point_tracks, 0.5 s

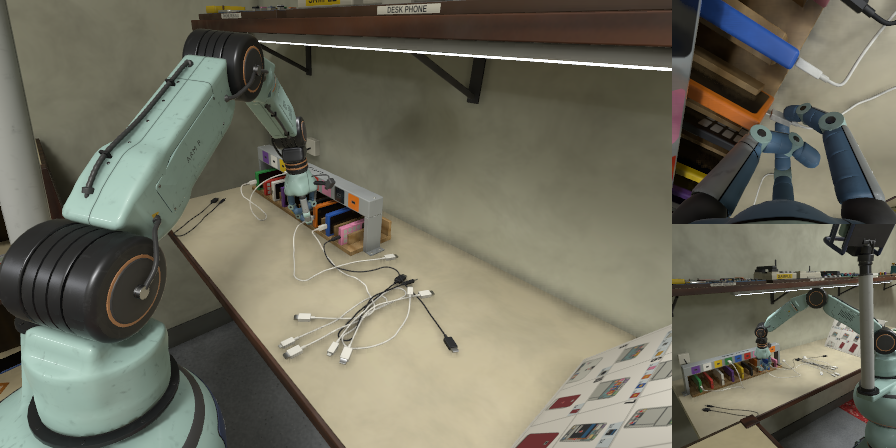R -80 -14 1073, 14 85 50, -79 40 -47, 16, tips 0 29 102, 10 3 145, -9 3 145. Base. Camera 536, 1 -89 -46
0: (298.7, 179.4, 1.013)
1: (312.1, 215.5, 1.082)
2: (301.5, 220.6, 1.065)
3: (0.000, 0.029, 0.102)
4: (0.010, 0.003, 0.145)
5: (-0.009, 0.003, 0.145)
base: (0.000, 0.000, 0.000)

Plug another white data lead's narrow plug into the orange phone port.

0: (298.8, 180.4, 1.015)
1: (309.9, 217.5, 1.080)
2: (303.8, 220.4, 1.070)
4: (-0.003, 0.000, 0.138)
5: (0.003, -0.001, 0.138)
